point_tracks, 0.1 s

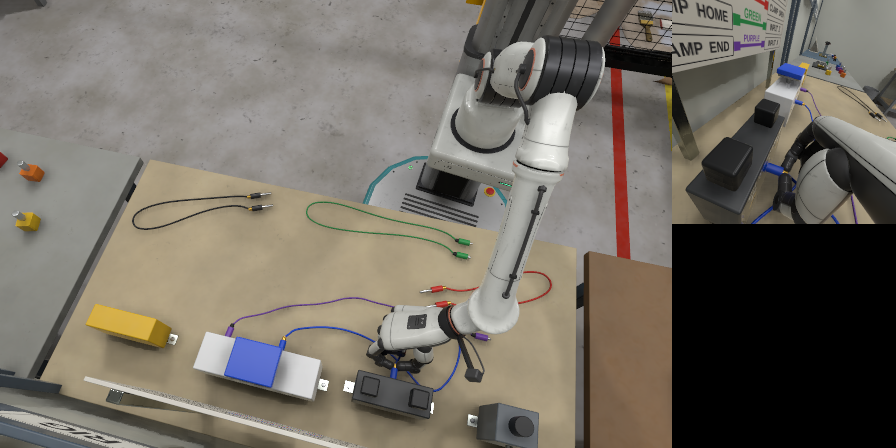R 131 323 979, -9 72 69, -97 -23 12, 0, tips 23 55 153, 26 79 155, 9 64 89, -15 60 80, -31 59 73. Base. Camera 1875, -1 -43 -90
0: (403.6, 338.2, 0.896)
1: (397.5, 367.7, 0.978)
2: (388.8, 365.3, 0.980)
3: (0.023, 0.055, 0.153)
4: (0.026, 0.079, 0.155)
5: (0.009, 0.064, 0.089)
6: (-0.015, 0.060, 0.080)
7: (-0.031, 0.059, 0.073)
base: (0.000, 0.000, 0.000)

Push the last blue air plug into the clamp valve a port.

0: (403.8, 338.3, 0.894)
1: (398.1, 367.7, 0.977)
2: (389.3, 365.5, 0.979)
3: (0.025, 0.054, 0.152)
4: (0.026, 0.079, 0.153)
5: (0.009, 0.063, 0.095)
6: (-0.015, 0.058, 0.089)
7: (-0.029, 0.056, 0.077)
base: (0.001, 0.000, 0.000)
